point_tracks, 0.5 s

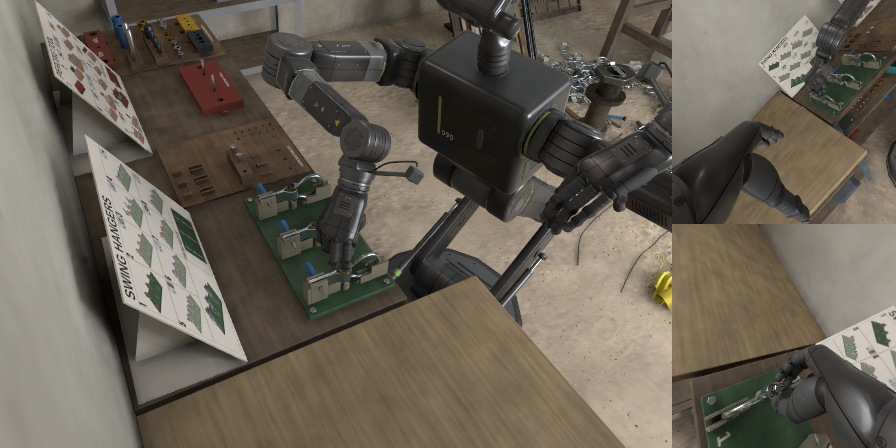R 20 63 1029, -3 70 71, -40 65 -65, 19, tips 15 30 124, 24 64 126, 7 64 125, -10 40 66, -22 39 59. L 370 -20 806, -2 70 71, 98 -14 16, 96, tips 15 12 123, 21 -106 124, 4 -106 125, -13 -107 122, -28 -104 102. Base. Camera 861, 2 -71 -71
0: (348.2, 210.7, 0.943)
1: (349.3, 249.0, 1.042)
2: (341.5, 263.0, 1.017)
3: (0.015, 0.030, 0.124)
4: (0.024, 0.064, 0.126)
5: (0.007, 0.064, 0.125)
6: (-0.010, 0.040, 0.066)
7: (-0.022, 0.039, 0.059)
10: (614.5, 144.2, 0.721)
11: (618.1, 204.1, 0.815)
12: (547.9, 214.6, 0.796)
13: (0.015, 0.012, 0.123)
14: (0.021, -0.106, 0.124)
15: (0.004, -0.106, 0.125)
16: (-0.013, -0.107, 0.122)
17: (-0.028, -0.104, 0.102)
base: (0.000, 0.000, 0.000)

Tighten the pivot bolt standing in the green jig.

0: (346.2, 211.1, 0.944)
1: (339.1, 249.5, 1.042)
2: (349.0, 263.1, 1.018)
5: (0.006, 0.064, 0.125)
7: (-0.021, 0.039, 0.059)
10: (614.5, 144.7, 0.721)
11: (618.2, 204.5, 0.816)
12: (548.0, 215.1, 0.796)
